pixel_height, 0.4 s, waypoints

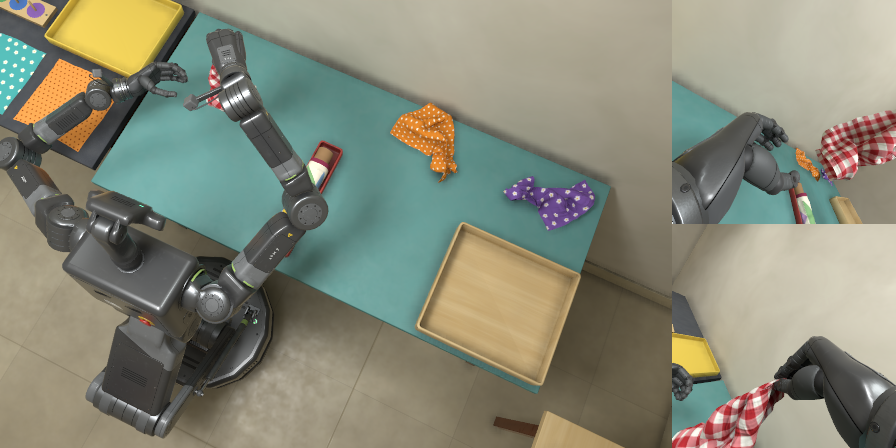R -259 1101 740, -17 81 56, -24 -59 77, 0, tips 14 40 126, 21 50 126, 4 49 126, -13 47 122, -28 49 110. L -434 1366 804, 94 3 -35, -35 -1 -94, 47, tips 15 -16 124, 21 -78 125, 4 -78 125, -12 -79 122, -28 -81 109. Base. Camera 1626, 1 96 28, 100 -1 0

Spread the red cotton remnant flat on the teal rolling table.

R216054522499473500500t502516494i499492497m501495497r500500500l500500500 L175084265499508497499t500500500i500499500m500499500r500500500l500500500
